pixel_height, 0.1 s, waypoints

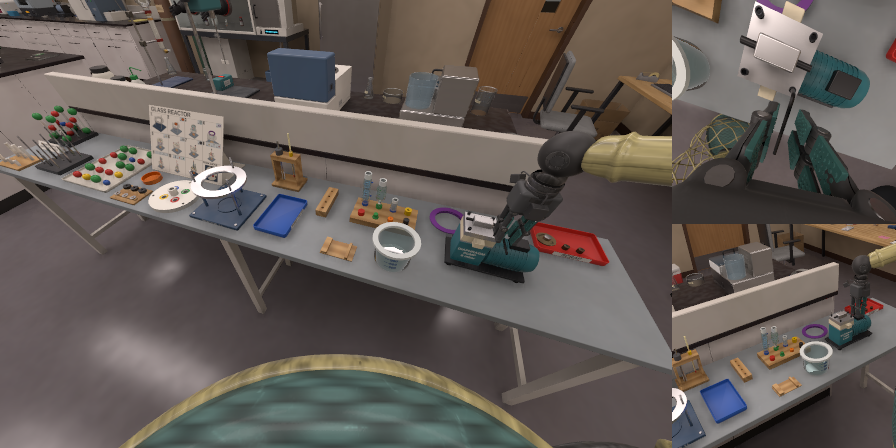R 452 477 429, 0 100 0, 96 0 -27, 24. Base. Head 0 46. Camera 692, 0 72 70, 100 0 0

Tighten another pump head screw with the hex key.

R504234206500500500476 B500500500 E502499
